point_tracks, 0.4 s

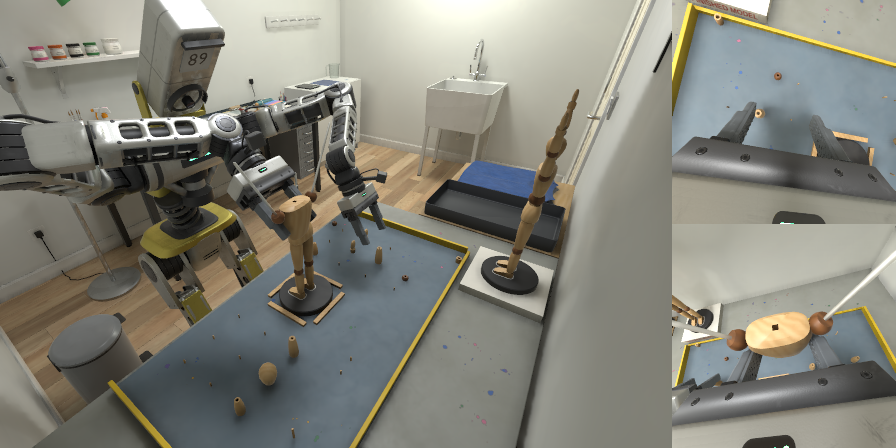R -70 -2 581, 65 76 -5, -58 45 -68, 61. L 99 23 869, 42 88 23, -58 45 -68, 75. Base. Camera 643, -2 -83 -55
0: (252.7, 171.2, 0.587)
1: (310.0, 212.1, 0.609)
2: (279.8, 232.6, 0.554)
10: (353.8, 190.9, 0.842)
11: (362.8, 240.3, 0.837)
12: (380.8, 223.4, 0.901)
base: (0.000, 0.000, 0.000)

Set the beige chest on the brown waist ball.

0: (259.3, 127.1, 0.623)
1: (311.6, 168.1, 0.641)
2: (287.0, 181.2, 0.593)
10: (353.8, 191.0, 0.842)
11: (362.7, 240.4, 0.837)
12: (380.7, 223.5, 0.901)
